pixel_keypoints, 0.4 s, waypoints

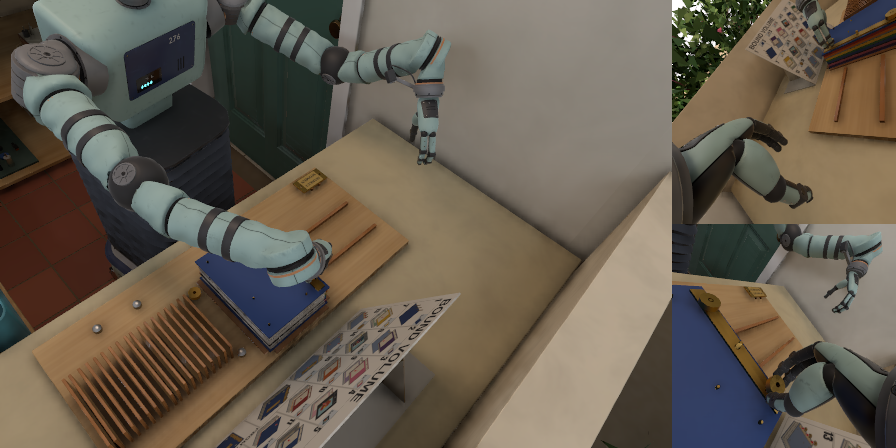R -43 93 881, -10 62 78, 55 -62 56, 16, tips 13 24 104, 21 55 105, 5 52 105. L 182 -168 1040, -10 62 78, -19 -78 59, 60, tips 13 -3 104, 18 -76 105, 4 -76 105. Base. Camera 858, 10 -61 -78

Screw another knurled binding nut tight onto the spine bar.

R479517507472579511479568501t503515495i498491498m500493498 L594322500576370499585403503t500499500i500500500m500500500 B500500500
